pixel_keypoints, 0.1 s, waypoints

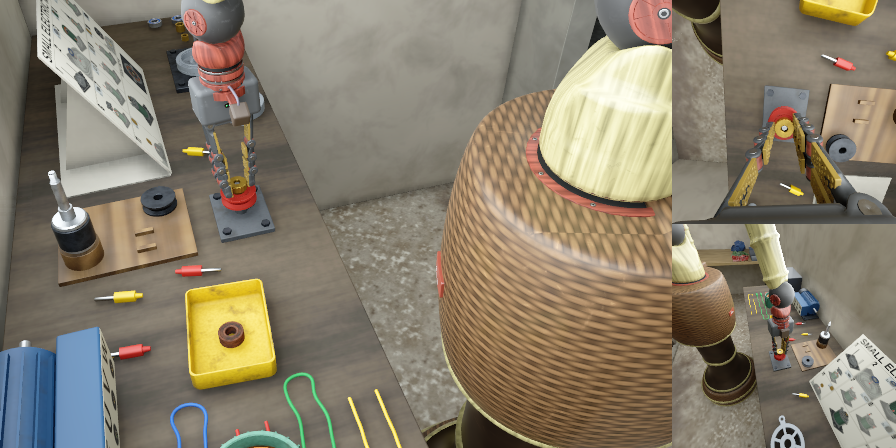R -161 -76 1007, 0 74 68, -90 30 -32, 29. Camera 699, -1 -74 -67

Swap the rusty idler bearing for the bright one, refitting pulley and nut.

R391333500411433486390424514
